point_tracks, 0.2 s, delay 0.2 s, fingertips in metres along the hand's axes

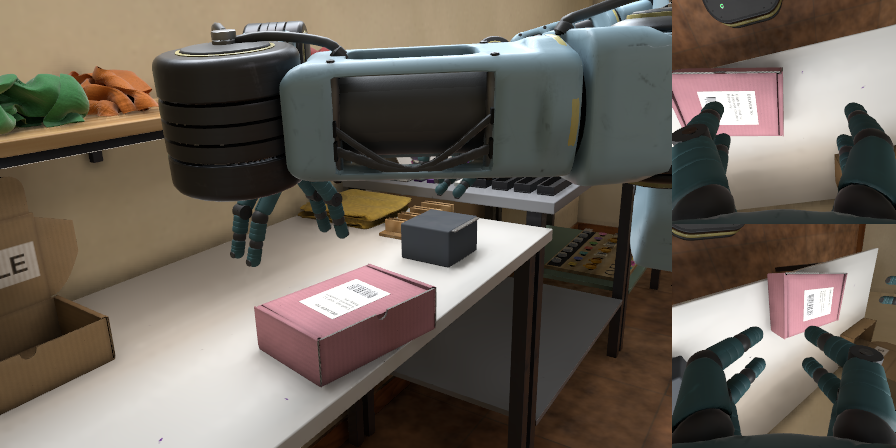R 171 -69 956, -40 91 -12, -65 -37 -66, 39, tips 18 -27 131, 19 28 131, -19 27 131, -19 -28 132. L -55 17 728, 5 95 30, -77 23 -59, 112, tips 18 66 131, 19 -66 131, -19 -66 131, -19 66 131. Base. Camera 428, -5 -95 -30
0: (467.8, 115.0, 0.970)
1: (449.3, 187.8, 0.975)
2: (430.2, 172.5, 0.936)
3 thumb: (0.018, -0.027, 0.131)
4 index: (0.019, 0.028, 0.131)
5 middle: (-0.019, 0.027, 0.131)
6 ring: (-0.019, -0.028, 0.132)
10: (283.0, 140.6, 0.691)
11: (244.6, 250.5, 0.689)
12: (331.7, 224.6, 0.767)
13 thumb: (0.018, 0.066, 0.131)
14 index: (0.019, -0.066, 0.131)
15 middle: (-0.019, -0.066, 0.131)
16 ring: (-0.019, 0.066, 0.131)
base: (0.000, 0.000, 0.000)

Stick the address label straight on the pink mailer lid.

0: (468.0, 115.0, 0.970)
1: (449.5, 187.8, 0.976)
2: (430.4, 172.5, 0.936)
3 thumb: (0.018, -0.028, 0.132)
5 middle: (-0.019, 0.028, 0.131)
10: (281.1, 139.2, 0.688)
11: (243.5, 250.2, 0.684)
12: (330.2, 223.7, 0.764)
13 thumb: (0.019, 0.066, 0.131)
15 middle: (-0.019, -0.067, 0.131)
